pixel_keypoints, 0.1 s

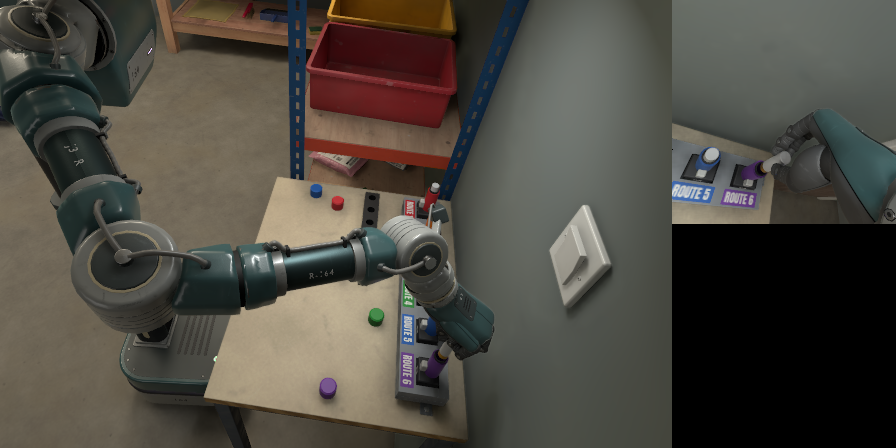R 186 182 663, -6 65 75, 92 32 -21, 8, tips 15 34 124, 25 57 126, 6 59 125, -10 43 56, -22 42 51. Base. Camera 786, 7 -66 -75

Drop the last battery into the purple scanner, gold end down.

R632619509605670510617676512t504515495i497490496m501494497r500500500l500500500 B500500500
